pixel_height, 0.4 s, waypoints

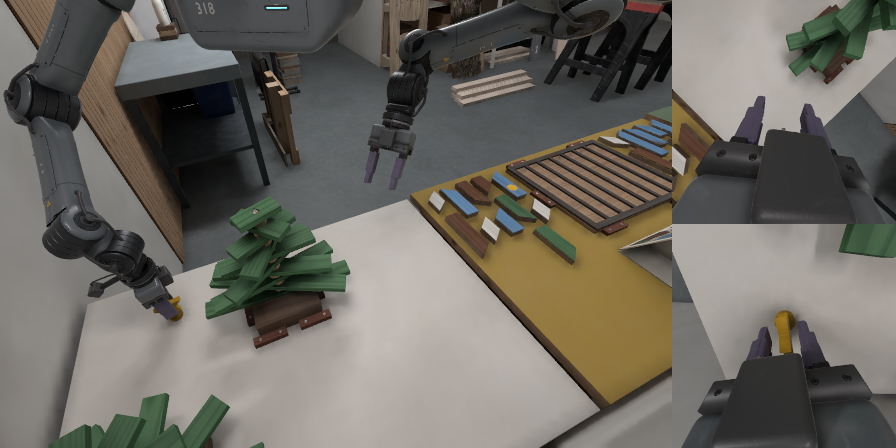R -456 647 390, 0 100 0, 58 0 -82, 40. L 80 442 584, -28 82 -49, -87 0 49, 52. Base. Camera 696, -4 70 71, 100 6 0

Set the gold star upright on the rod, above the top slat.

R167305048500500500460 L380180253 B500500500
